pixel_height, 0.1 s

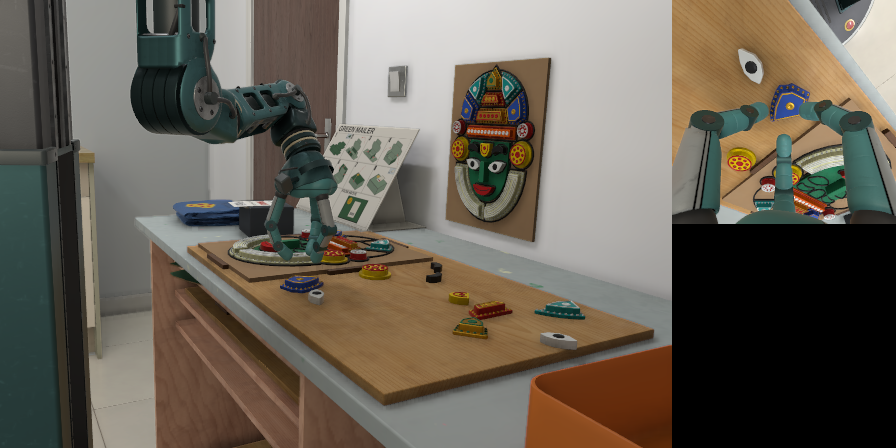R -44 223 952, 0 100 0, -66 0 75, 38, tips 0 -28 152, 24 14 152, -23 14 152. Base. Camera 302, 1 18 98, 100 -3 0

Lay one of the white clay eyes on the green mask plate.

R313262071499518500501t500501500i500500500m500500499 B500500500
